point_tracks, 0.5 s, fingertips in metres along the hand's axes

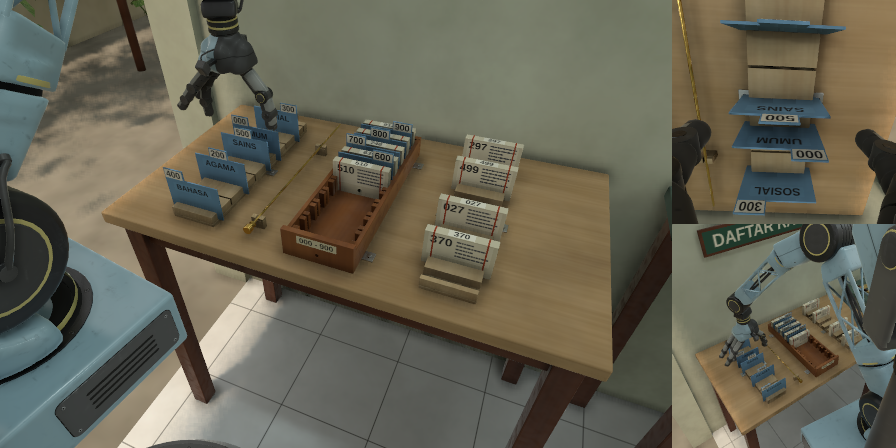R -217 -245 1026, 2 76 65, -91 -25 32, 139, tips 0 -82 176, 30 125 157, 0 80 178, -30 125 156. Base. Camera 613, -2 -76 -64
0: (228.1, 58.7, 0.949)
1: (268.4, 118.8, 1.001)
2: (207.6, 106.5, 1.052)
3 thumb: (0.000, -0.082, 0.176)
4 index: (0.030, 0.125, 0.157)
5 middle: (0.000, 0.080, 0.178)
6 ring: (-0.030, 0.125, 0.156)
base: (0.000, 0.000, 0.000)

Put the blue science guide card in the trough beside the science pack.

0: (231.4, 76.8, 0.971)
1: (270.6, 134.6, 1.023)
2: (211.0, 121.8, 1.074)
6 ring: (-0.030, 0.125, 0.157)
